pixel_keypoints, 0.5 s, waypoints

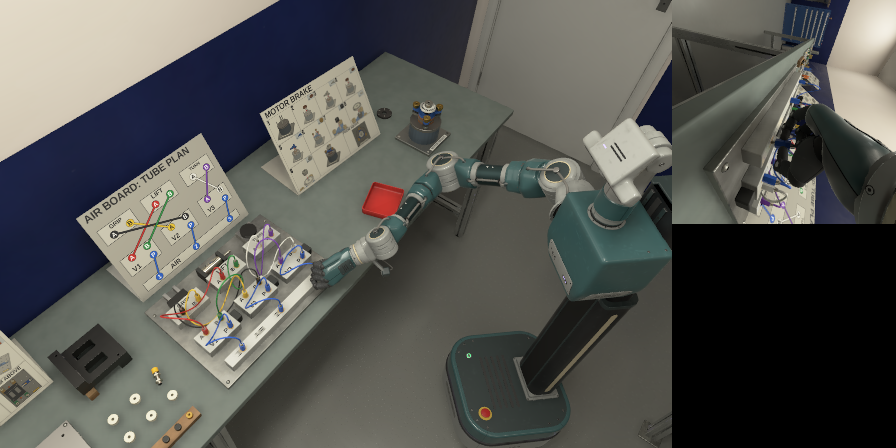R -67 136 1442, -78 1 63, -45 70 -56, 2, tips 17 34 107, 22 56 108, 6 45 63, -10 44 55, -22 42 50. Base. Camera 2100, 0 -62 -79

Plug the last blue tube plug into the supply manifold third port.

R509573503478567501475572505t502516491i500484490m500499501r500500500l501500501 B500500500
